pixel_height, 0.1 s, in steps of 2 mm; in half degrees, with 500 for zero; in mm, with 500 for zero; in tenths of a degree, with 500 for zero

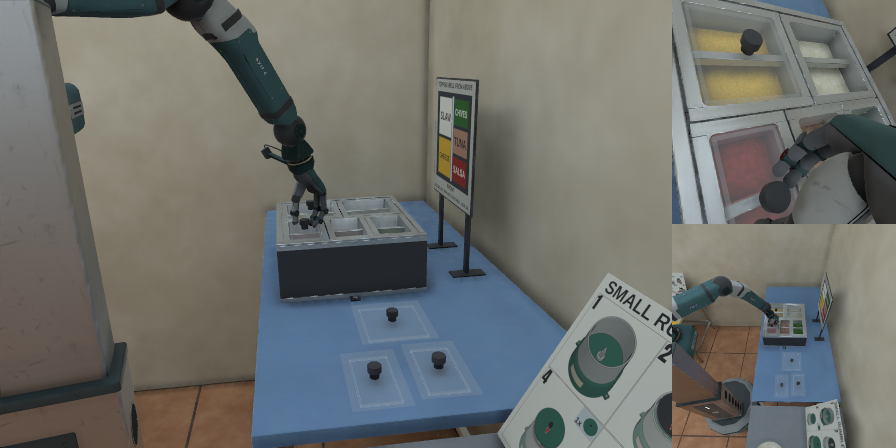R -92 373 1223, -25 95 -19, 71 31 63, 41, tips 15 19 124, 23 75 125, 6 74 125. Base. Camera 1326, -1 30 95, 100 4 0

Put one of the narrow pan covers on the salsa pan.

R303216481500500500505t501499500i501508501m500503500 B500500500
